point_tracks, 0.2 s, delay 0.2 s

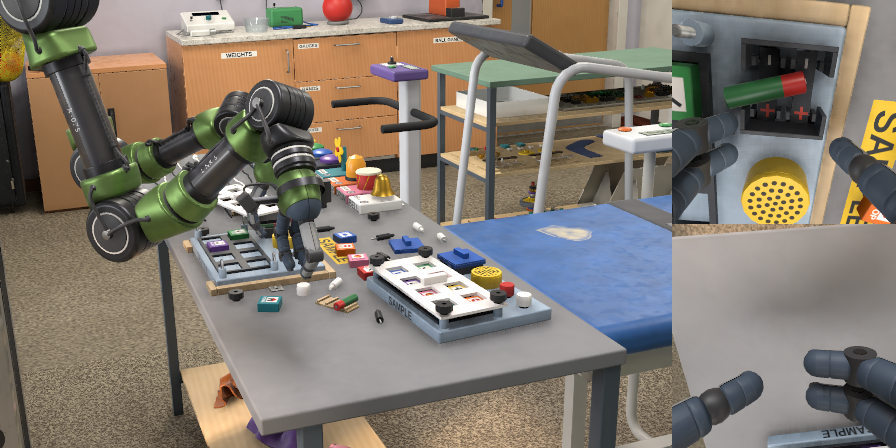R -48 70 1295, 3 95 31, -34 -28 90, 24, tips 0 -21 129, 12 20 131, -12 20 131. L -110 4 1788, 3 95 31, 95 -13 29, 62, tips 0 40 145, 12 -39 147, -12 -39 147. Base. Camera 1387, -3 -95 -30
0: (297.3, 191.2, 1.258)
1: (305.9, 277.7, 1.275)
2: (296.3, 267.5, 1.315)
3: (0.000, -0.021, 0.129)
4: (0.012, 0.020, 0.131)
5: (-0.012, 0.020, 0.131)
10: (275.8, 165.4, 1.751)
11: (299.0, 222.3, 1.800)
12: (258.7, 227.5, 1.776)
13: (0.000, 0.040, 0.145)
14: (0.012, -0.039, 0.147)
15: (-0.012, -0.039, 0.147)
base: (0.000, 0.000, 0.000)

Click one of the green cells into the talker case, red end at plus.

0: (297.2, 191.2, 1.258)
1: (306.0, 277.7, 1.275)
2: (296.2, 267.4, 1.315)
3: (0.000, -0.021, 0.130)
10: (274.4, 165.2, 1.760)
11: (297.8, 221.7, 1.808)
12: (257.4, 227.1, 1.784)
